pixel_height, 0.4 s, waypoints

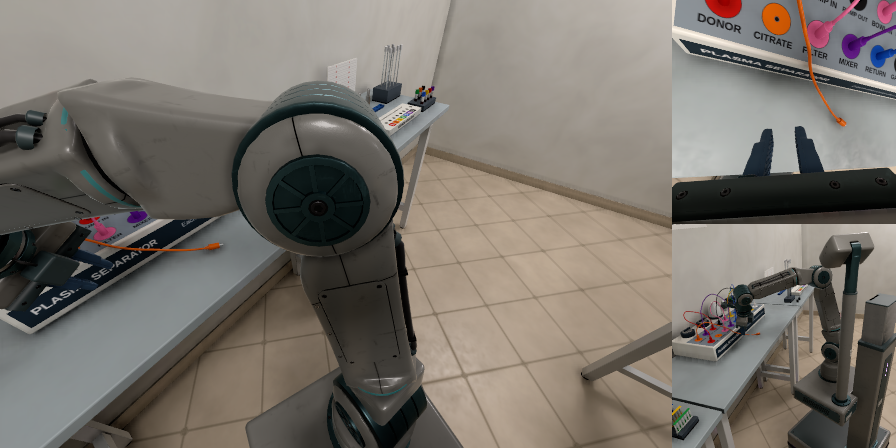R -373 328 237, -5 91 42, 37 -37 85, 24. Base. Camera 452, 0 69 73, 100 0 0

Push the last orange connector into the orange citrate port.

R169232106492454470500 B500500500
